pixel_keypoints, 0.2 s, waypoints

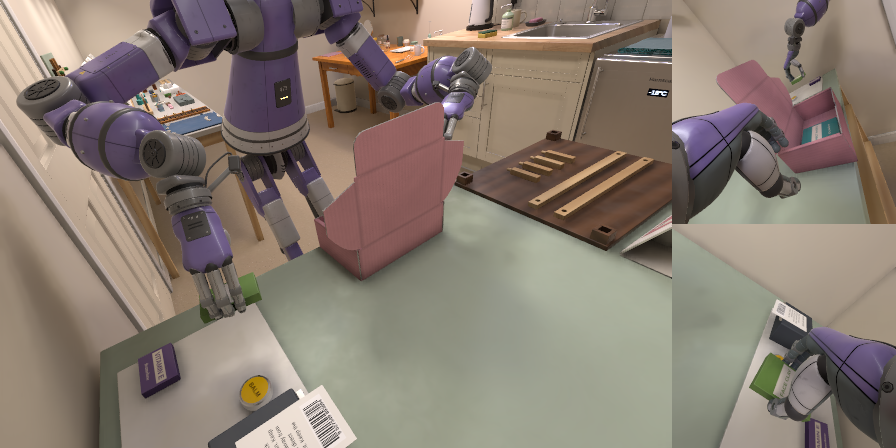R -162 104 532, 14 82 55, 37 47 -80, 49, tips 16 19 124, 21 84 126, 4 84 125, -12 85 122. L 242 -169 796, -6 95 31, 57 -22 79, 46, tips 15 -16 124, 21 -77 125, 4 -77 125, -13 -78 121. Base. Camera 1261, -14 -82 -56

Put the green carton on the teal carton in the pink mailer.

R414454631424534595443551641t500527493i500487499m500486498r500498500 L609310499606391496598392503t500499500m500500500 B500500500
